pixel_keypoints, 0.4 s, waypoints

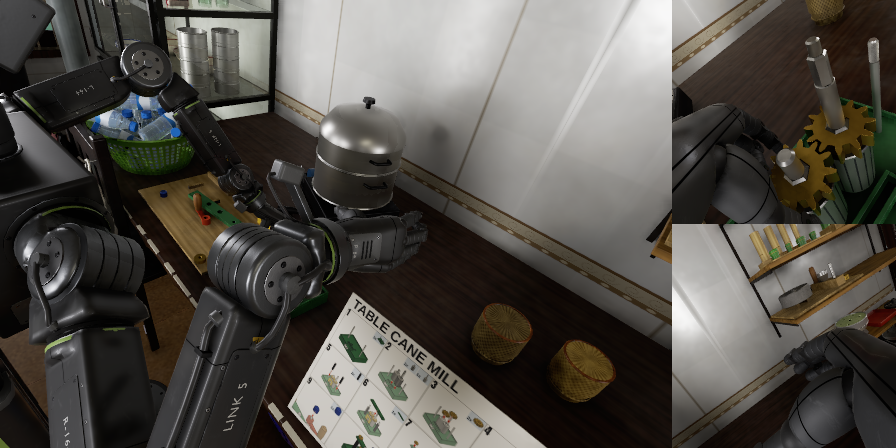R 54 -11 461, 12 -27 95, 99 12 -9, 81, tips 13 -10 103, 18 89 104, 3 90 105, -11 90 102, -24 88 86. L -161 56 958, -7 93 35, -96 3 -27, 39, tips 13 -4 105, 13 -75 105, 5 -37 62, -9 -34 55, -18 -33 49. Base. Camera 752, 14 -79 -59

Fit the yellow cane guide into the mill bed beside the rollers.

R540532500502479500580492500t500500500 L435441470423506479449506476t500503500i500498500m500501500r500500500l500500500 B500500500
